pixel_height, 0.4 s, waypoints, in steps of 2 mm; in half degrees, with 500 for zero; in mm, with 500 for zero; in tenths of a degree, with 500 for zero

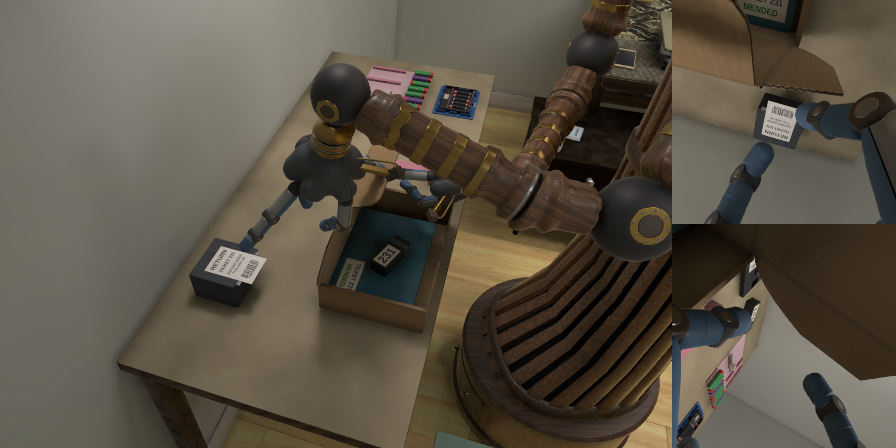R 161 802 1001, -67 28 69, 8 -89 44, 70, tips 0 -50 179, 144 0 159, 0 39 179, -141 0 162. L -44 666 694, -16 97 20, 60 25 -76, 34, tips 0 27 179, 150 -3 154, 0 -27 178, -146 0 157. Base. Camera 1776, -1 71 71, 100 1 0

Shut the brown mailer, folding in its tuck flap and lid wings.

R406161487500503499474t500518500i502500498m500491500r495500496 L318226539492501508501t500500500i498509502m500500500r500500500 B500500500
